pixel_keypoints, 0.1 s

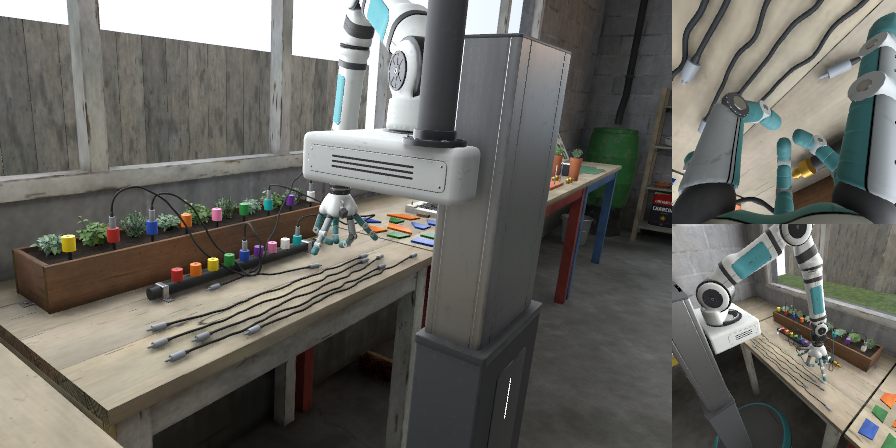R 3 60 1380, -5 96 26, -67 -22 71, 21, tips 0 -19 133, 111 -36 131, 11 15 133, -11 15 133, -113 -37 129. Base. Camera 455, 5 -97 -25

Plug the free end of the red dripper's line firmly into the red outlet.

R494469480498536478486530483t500500500i502499498m500500500r501500500l501501501 B500500500
